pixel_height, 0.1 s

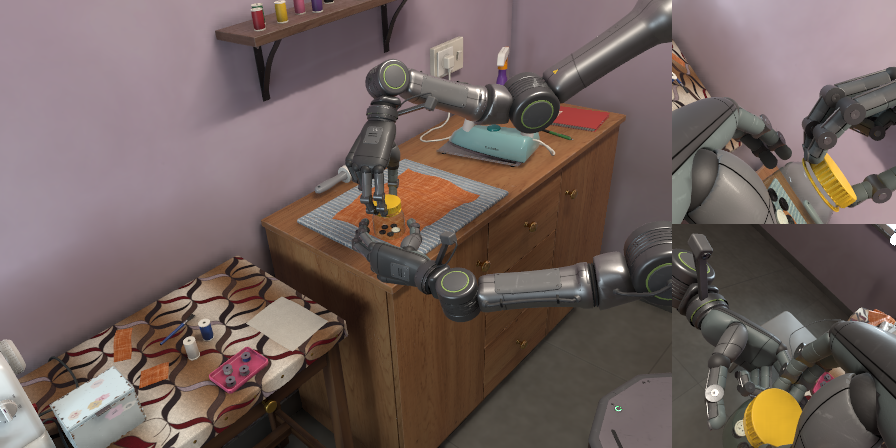R 37 602 1054, 6 100 0, -48 2 -88, 49, tips 18 22 148, 28 89 149, 7 87 149, -12 51 67, -26 49 61. L 37 655 1036, 2 0 100, 100 0 -2, 78, tips 18 -8 148, 28 -103 149, 8 -104 149, -12 -48 78, -26 -47 71. Camera 831, -6 52 85, 99 11 0

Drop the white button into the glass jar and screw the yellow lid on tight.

R385200228500500500485t503538489i499480496m500483495r500500500l501499501 L387224175500500500501t500500500i500499500m500500500l501500500
